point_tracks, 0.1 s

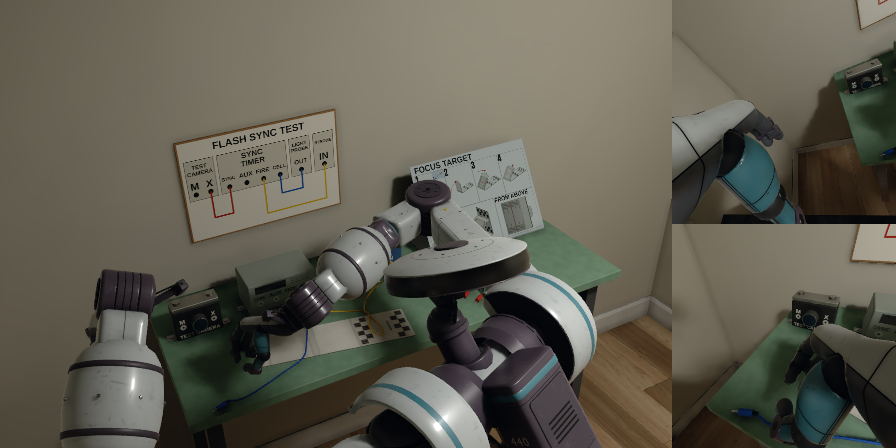R -223 339 1602, -36 92 15, -58 -35 73, 11, tips 24 36 133, 26 81 135, 9 54 93. L -389 261 1261, 6 86 50, 72 31 -62, 119, tips 22 14 152, 30 -130 154, 6 -130 154. Base. Camera 1162, -6 -86 -50
0: (258.5, 320.4, 1.584)
1: (244.3, 369.2, 1.590)
2: (237.9, 362.6, 1.613)
3: (0.024, 0.036, 0.133)
4: (0.026, 0.081, 0.135)
5: (0.009, 0.054, 0.093)
10: (112.4, 311.4, 1.201)
11: (147.0, 379.5, 1.218)
12: (107.5, 346.7, 1.304)
13: (0.022, 0.014, 0.152)
14: (0.030, -0.130, 0.154)
15: (0.006, -0.130, 0.154)
base: (0.000, 0.000, 0.000)

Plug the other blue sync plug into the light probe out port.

0: (255.8, 328.9, 1.589)
1: (242.4, 378.3, 1.591)
2: (234.6, 371.8, 1.612)
3: (0.024, 0.035, 0.133)
4: (0.025, 0.081, 0.135)
5: (0.009, 0.055, 0.092)
10: (112.5, 310.9, 1.201)
11: (147.2, 379.1, 1.218)
12: (107.6, 346.3, 1.304)
